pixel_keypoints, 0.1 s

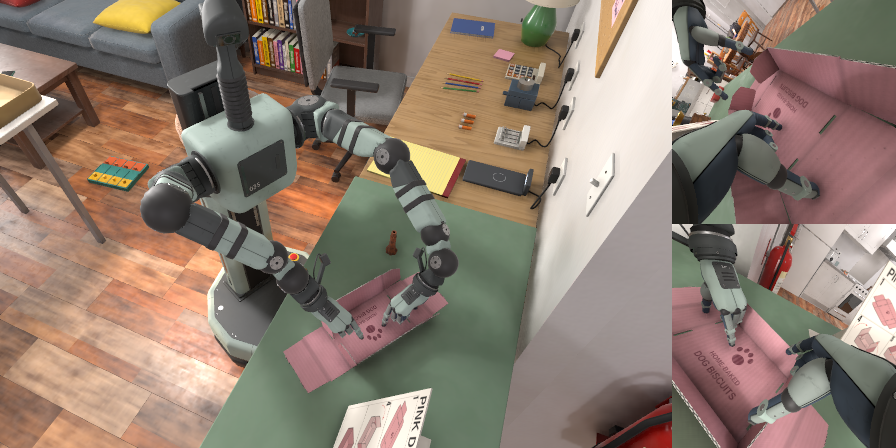R 23 237 1058, 21 46 86, 72 52 -46, 60, tips 12 -10 103, 12 89 104, 5 37 62, -8 34 55. L 167 237 1155, 2 66 75, 86 -39 32, 59, tips 13 9 103, 13 -89 103, 5 -37 62, -9 -34 56. Base. Camera 1043, 0 -65 -76

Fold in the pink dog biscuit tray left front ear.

R502623503496632502525663501t500500500i500500500m500500501r500500500 L565602515571629513551645519t500496501i503515504m501500500r500500500 B500500500
